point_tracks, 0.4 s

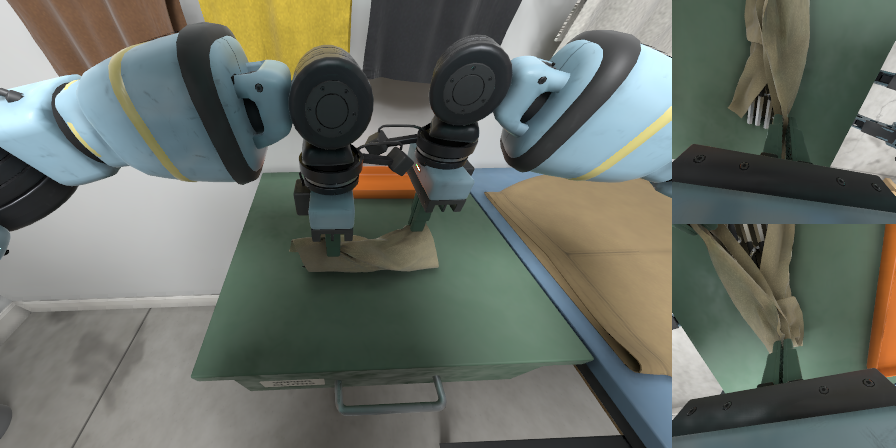R 137 -3 381, 1 70 71, -3 -71 70, 2. L -4 33 349, 1 71 71, 1 71 -71, 7. Base. Head 0 45. Camera 1153, 0 -71 -71
0: (438.3, 156.9, 0.296)
1: (417.6, 225.9, 0.374)
2: (414.0, 216.8, 0.389)
10: (330.6, 179.2, 0.264)
11: (332.3, 251.1, 0.340)
12: (332.2, 237.7, 0.359)
base: (0.000, 0.000, 0.000)
head: (-0.002, 0.786)

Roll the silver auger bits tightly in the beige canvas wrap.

0: (463.1, 180.4, 0.259)
1: (433.2, 248.2, 0.342)
2: (429.1, 237.7, 0.355)
10: (332.7, 195.4, 0.248)
11: (334.1, 263.6, 0.328)
12: (333.9, 248.7, 0.346)
head: (-0.003, 0.783)
